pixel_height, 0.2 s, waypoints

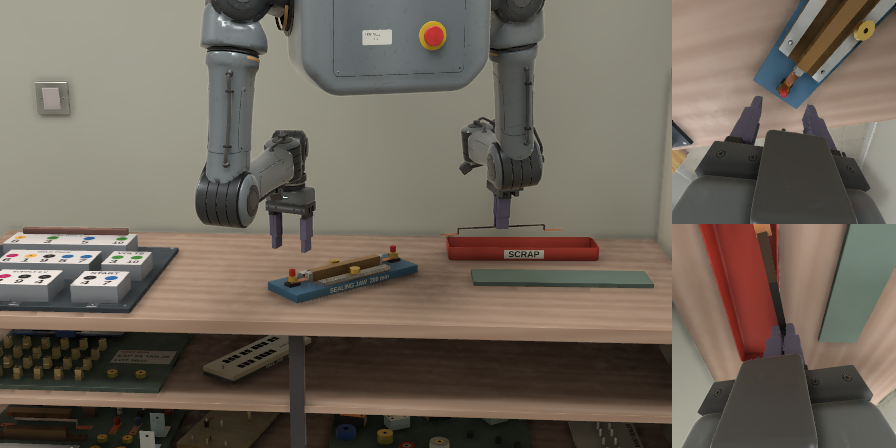R 381 616 2224, 0 100 0, 15 0 -99, 8. L -99 598 2005, 0 100 0, 89 0 -45, 60. Base. Camera 713, 0 27 96, 100 1 0

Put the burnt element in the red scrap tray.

R515217098500514500492 L291243115500500500500 B500500500
